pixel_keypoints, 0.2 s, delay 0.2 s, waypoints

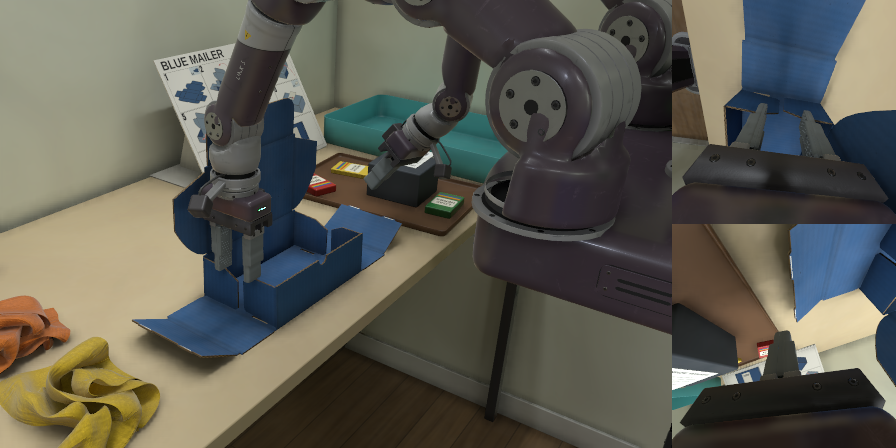R 72 -84 1329, -60 60 54, -56 17 -81, 0. L -147 63 1026, -4 90 43, -82 -28 50, 47. Base. Camera 586, 4 -90 -43

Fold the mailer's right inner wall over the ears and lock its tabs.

R569417508534475511526478505 L400460501385558503420581500 B500500500
